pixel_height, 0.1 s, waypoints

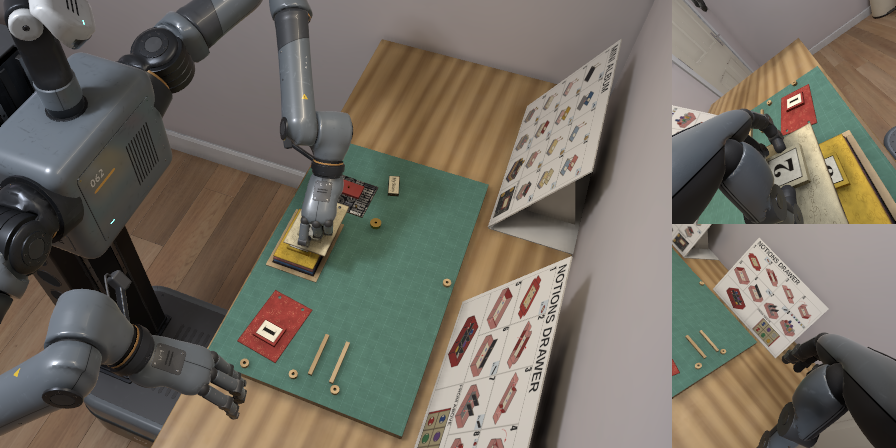R -197 900 367, 0 100 1, 99 1 -13, 96, tips 17 -13 122, 29 106 123, 6 107 125, -18 107 121. L -41 1101 780, 0 100 0, 18 0 98, 23, tips 17 -19 108, 26 -73 109, 6 -44 63, -14 -43 56. Base. Camera 1205, 0 81 59, 100 0 0

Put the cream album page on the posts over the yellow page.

R197383305500500500500t500500500 L307230099500500500485t501493499i499508498m500500500r500500500 B500500500
